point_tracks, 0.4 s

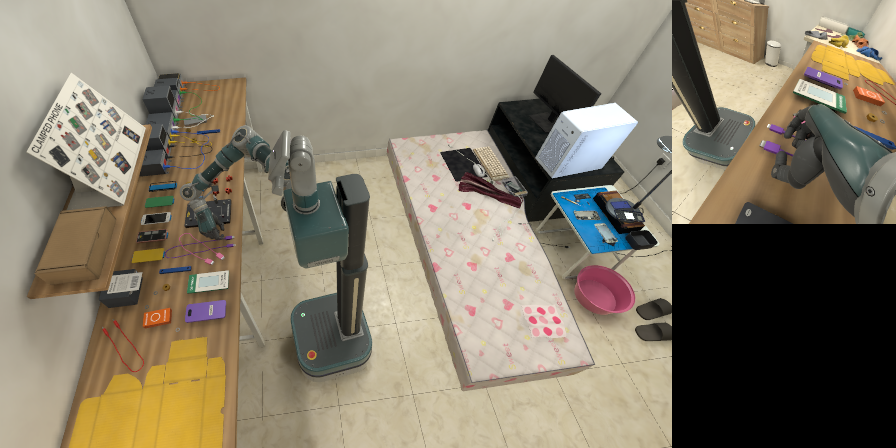R -485 43 1567, 41 54 73, 17 74 -65, 12, tips 17 28 106, 18 66 108, 6 43 74, -10 40 66, -21 39 60. Base. Camera 1305, -1 -60 -80
0: (203.8, 217.6, 1.479)
1: (222.8, 230.3, 1.577)
2: (222.6, 235.9, 1.556)
3: (0.017, 0.028, 0.106)
4: (0.018, 0.066, 0.108)
5: (0.006, 0.043, 0.074)
6: (-0.010, 0.040, 0.066)
7: (-0.021, 0.039, 0.060)
base: (0.000, 0.000, 0.000)

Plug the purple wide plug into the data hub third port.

0: (208.6, 223.9, 1.500)
1: (227.1, 235.6, 1.598)
2: (227.2, 241.2, 1.578)
3: (0.017, 0.028, 0.107)
